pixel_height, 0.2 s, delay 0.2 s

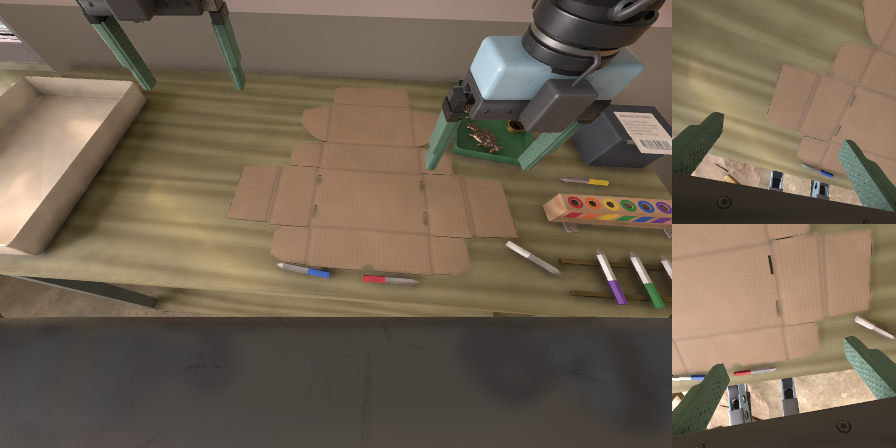R 180 225 212, 0 100 0, 100 0 0, 110. L -187 188 315, 0 100 0, 100 0 0, 110. Base. Head 0 62. Camera 411, 0 88 47, 100 0 0

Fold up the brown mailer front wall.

R477155180476542540500 L210089212486467461500 B500500500
